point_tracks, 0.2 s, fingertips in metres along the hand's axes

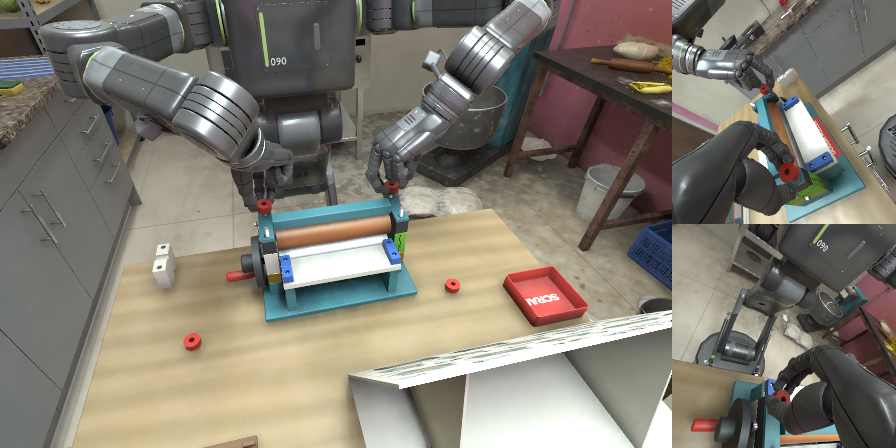R -121 -35 611, 2 76 65, 18 -64 75, 9, tips 26 37 122, 23 60 124, 6 64 125, -10 42 56, -22 42 51. L 98 -69 644, 1 76 64, 96 -18 19, 17, tips 15 -32 124, 24 -64 125, 7 -63 125, -10 -42 57, -22 -42 52. Base. Camera 1429, -1 -76 -64
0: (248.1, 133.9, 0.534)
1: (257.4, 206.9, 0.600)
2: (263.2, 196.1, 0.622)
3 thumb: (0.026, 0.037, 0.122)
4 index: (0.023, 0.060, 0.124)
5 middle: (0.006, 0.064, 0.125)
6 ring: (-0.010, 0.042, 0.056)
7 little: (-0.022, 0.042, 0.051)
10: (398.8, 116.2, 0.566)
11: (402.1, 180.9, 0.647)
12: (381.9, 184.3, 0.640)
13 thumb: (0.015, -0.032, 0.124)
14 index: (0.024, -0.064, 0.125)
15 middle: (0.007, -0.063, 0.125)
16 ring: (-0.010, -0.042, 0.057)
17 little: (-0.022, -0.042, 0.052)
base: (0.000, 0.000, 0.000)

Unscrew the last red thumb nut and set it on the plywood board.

0: (248.6, 129.8, 0.530)
1: (258.8, 202.0, 0.600)
2: (263.0, 194.8, 0.615)
3 thumb: (0.018, 0.050, 0.118)
4 index: (0.022, 0.055, 0.123)
5 middle: (0.006, 0.055, 0.121)
6 ring: (-0.011, 0.043, 0.056)
7 little: (-0.021, 0.041, 0.052)
10: (399.5, 113.0, 0.563)
11: (398.6, 179.1, 0.643)
12: (386.5, 181.1, 0.639)
13 thumb: (0.017, -0.050, 0.118)
14 index: (0.023, -0.055, 0.122)
15 middle: (0.006, -0.054, 0.122)
16 ring: (-0.010, -0.042, 0.056)
